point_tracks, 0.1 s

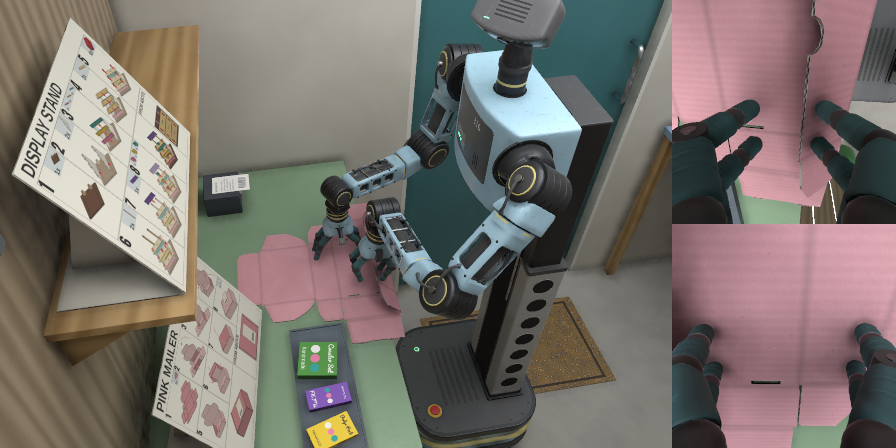R 7 72 1679, 2 71 71, -99 13 -9, 112, tips 19 -66 131, 19 66 131, -19 67 131, -19 -66 130. L 91 129 1562, -11 72 68, 98 -3 19, 45, tips 18 33 131, 19 -28 131, -19 -28 131, -19 33 131. Base. Camera 2068, -2 -71 -70
0: (336.5, 218.3, 1.594)
1: (359.8, 244.9, 1.685)
2: (314.9, 250.9, 1.673)
3: (0.019, -0.066, 0.131)
4: (0.019, 0.066, 0.131)
5: (-0.019, 0.067, 0.131)
6: (-0.019, -0.066, 0.130)
10: (375.8, 239.8, 1.480)
11: (380.3, 270.5, 1.568)
12: (356.9, 271.5, 1.555)
13: (0.018, 0.033, 0.131)
14: (0.019, -0.028, 0.131)
15: (-0.019, -0.028, 0.131)
16: (-0.019, 0.033, 0.131)
base: (0.000, 0.000, 0.000)

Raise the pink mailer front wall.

0: (337.0, 220.7, 1.599)
1: (358.5, 247.1, 1.690)
2: (317.3, 253.0, 1.678)
3: (0.019, -0.061, 0.134)
4: (0.019, 0.059, 0.133)
5: (-0.019, 0.060, 0.134)
6: (-0.019, -0.060, 0.133)
10: (375.4, 240.2, 1.479)
11: (380.0, 270.7, 1.567)
12: (357.1, 271.9, 1.555)
13: (0.018, 0.031, 0.131)
16: (-0.019, 0.031, 0.131)
